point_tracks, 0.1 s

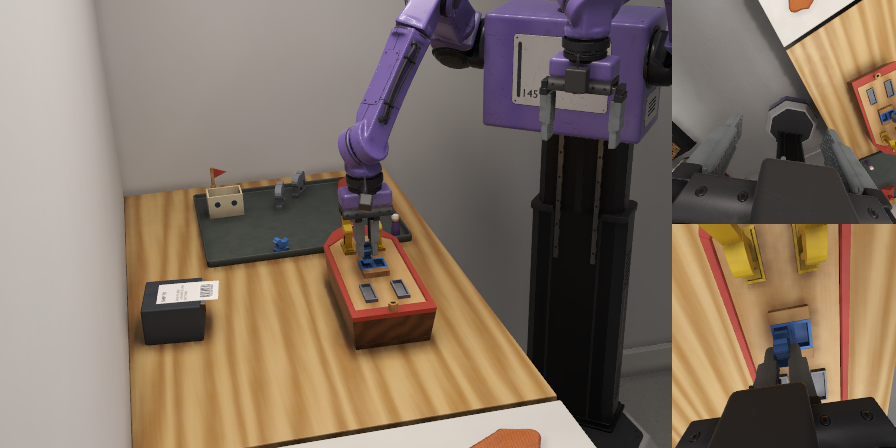R 59 46 1836, 4 91 41, 98 -11 15, 15. L 377 -138 1482, 4 91 41, -87 -17 47, 94. Base. Camera 1739, -4 -91 -41
0: (363.9, 188.9, 1.787)
1: (356.8, 248.1, 1.834)
2: (374.8, 246.0, 1.839)
10: (583.9, 57.3, 1.434)
11: (543.3, 129.3, 1.509)
12: (616.3, 138.3, 1.456)
base: (0.000, 0.000, 0.000)

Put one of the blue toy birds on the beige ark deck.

0: (364.1, 193.4, 1.792)
1: (360.9, 252.0, 1.839)
2: (371.2, 250.8, 1.842)
10: (583.7, 57.1, 1.434)
11: (543.2, 129.1, 1.509)
12: (616.1, 138.1, 1.456)
